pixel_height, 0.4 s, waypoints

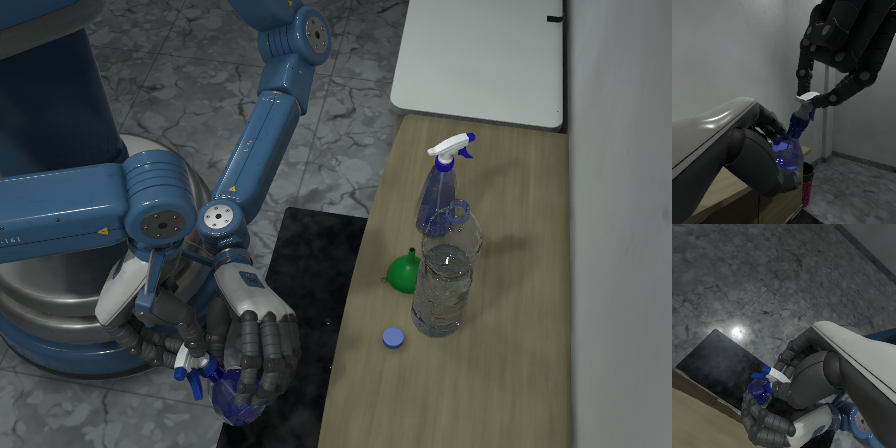R -207 908 492, 42 90 -12, -90 43 8, 15, tips 22 48 177, 34 85 178, 8 84 178, -14 57 94, -30 55 84. L -152 1024 487, -13 50 -86, -65 61 46, 66, tips 21 -22 177, 30 -107 178, 6 -111 178, -18 -106 173, -39 -106 155. Camera 1151, 0 79 61, 100 0 0

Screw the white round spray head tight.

R181347242530563491485t502526491i497488496m499486494r500500496l500501496 L231388127500500499486t501459491i499521496m501513497r501506499l500498500
